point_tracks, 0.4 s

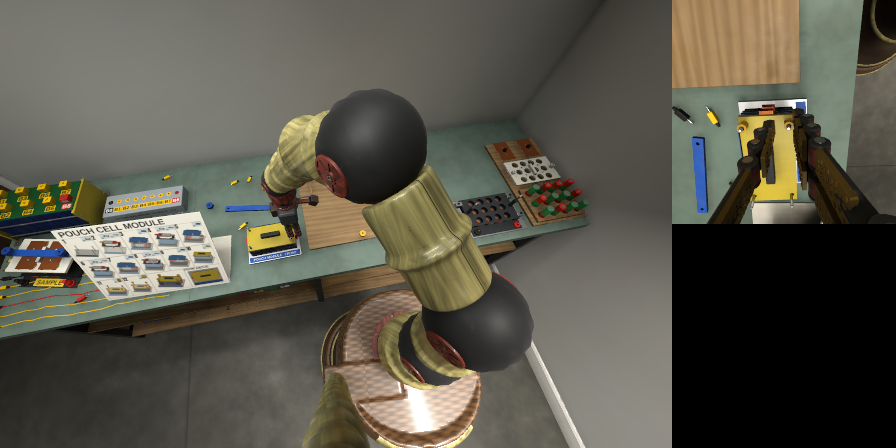R -145 16 882, -1 45 89, 20 88 -44, 21. Camera 942, 0 -45 -89
0: (287.4, 210.6, 0.775)
1: (292.1, 222.5, 0.891)
2: (293.6, 233.2, 0.873)

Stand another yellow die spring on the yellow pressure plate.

0: (318.5, 194.8, 0.791)
1: (319.2, 208.2, 0.908)
2: (321.4, 219.4, 0.888)
